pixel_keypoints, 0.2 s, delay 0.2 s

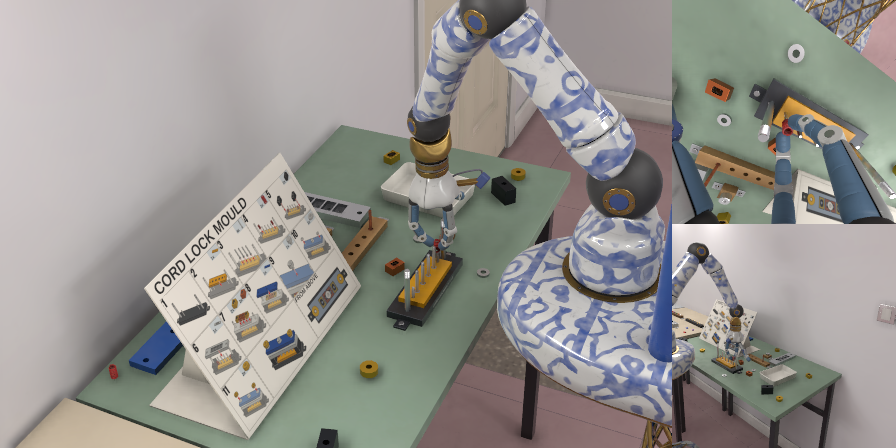R 190 26 1915, 12 82 56, -45 54 -71, 81, tips 0 -118 122, 13 7 150, -12 6 148. Base. Camera 1209, -5 -82 -57

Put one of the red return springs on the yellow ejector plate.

R596443502609505499591542505t500500500i494499498m505499498 B500500500
